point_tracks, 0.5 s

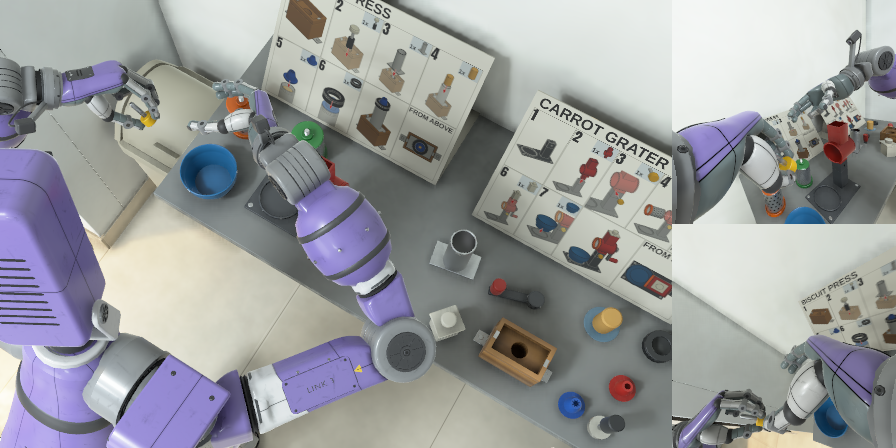R -197 -181 1149, -91 -13 38, 35 -71 60, 72, tips 15 3 125, 24 90 126, 7 90 126, -10 40 66. L -310 -177 1200, 56 45 70, -73 66 16, 15, tips 15 -30 124, 25 -60 125, 6 -60 125, -10 -43 56. Base. Camera 1369, -1 -34 -94
0: (277.0, 112.3, 1.103)
1: (195.1, 125.6, 1.121)
2: (222.1, 89.0, 1.177)
3: (0.015, 0.003, 0.125)
4: (0.024, 0.090, 0.126)
5: (0.007, 0.090, 0.126)
6: (-0.010, 0.040, 0.066)
10: (86.1, 71.0, 1.115)
11: (137.2, 121.9, 1.202)
12: (152.0, 107.1, 1.197)
13: (0.015, -0.030, 0.124)
14: (0.025, -0.060, 0.125)
15: (0.006, -0.060, 0.125)
16: (-0.010, -0.043, 0.056)
base: (0.000, 0.000, 0.000)

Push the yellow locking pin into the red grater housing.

0: (278.9, 185.7, 1.181)
1: (202.2, 172.7, 1.178)
2: (220.6, 153.3, 1.227)
3: (0.015, 0.015, 0.125)
4: (0.024, 0.076, 0.126)
5: (0.007, 0.076, 0.126)
6: (-0.010, 0.040, 0.065)
10: (136.2, 87.2, 1.204)
11: (179.6, 144.2, 1.264)
12: (188.8, 137.9, 1.259)
13: (0.018, -0.050, 0.117)
14: (0.022, -0.048, 0.121)
15: (0.006, -0.050, 0.120)
